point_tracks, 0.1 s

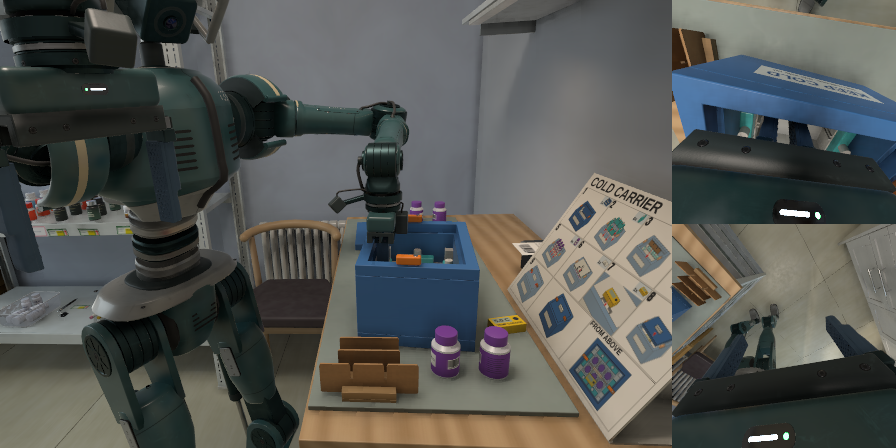R -186 3 333, 5 95 31, -49 29 -82, 110. L 91 86 779, 4 95 31, 20 -31 93, 15. Base. Camera 445, -5 -95 -31
0: (70.6, 70.4, 0.296)
1: (172.2, 206.3, 0.387)
2: (17.2, 255.1, 0.280)
10: (381.9, 207.8, 0.742)
11: (383.3, 264.5, 0.795)
12: (381.6, 272.0, 0.763)
base: (0.000, 0.000, 0.000)

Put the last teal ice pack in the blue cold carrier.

10: (382.0, 211.0, 0.744)
11: (383.0, 268.9, 0.790)
12: (382.0, 273.3, 0.771)
